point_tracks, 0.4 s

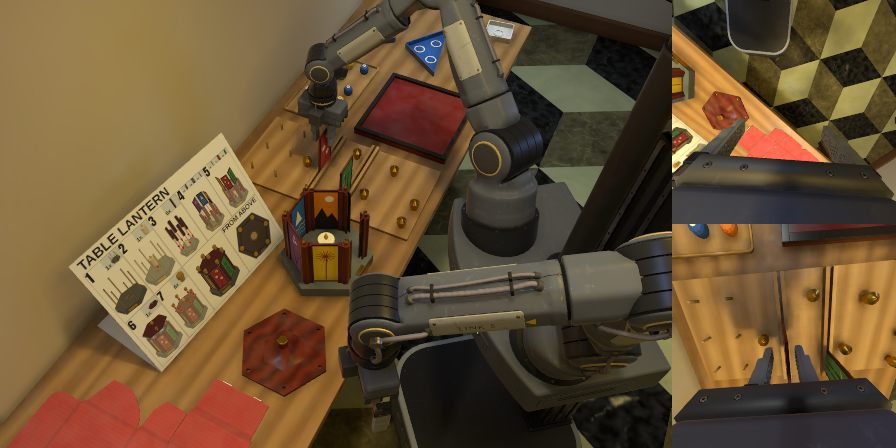R -31 -213 1518, 1 62 79, 90 34 -27, 30. L 50 239 908, 0 61 79, 20 77 -60, 110. Base. Camera 1987, 0 -61 -79
0: (321.5, 99.2, 1.423)
1: (313.6, 133.9, 1.525)
2: (331.8, 139.9, 1.511)
10: (372.4, 347.7, 0.814)
11: (379.3, 427.3, 0.869)
12: (359.1, 345.2, 0.947)
base: (0.000, 0.000, 0.000)

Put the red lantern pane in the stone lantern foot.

0: (321.6, 99.5, 1.425)
1: (319.0, 135.9, 1.522)
2: (326.3, 138.3, 1.516)
10: (372.5, 347.8, 0.814)
11: (379.3, 427.4, 0.869)
12: (359.0, 345.3, 0.947)
base: (0.000, 0.000, 0.001)
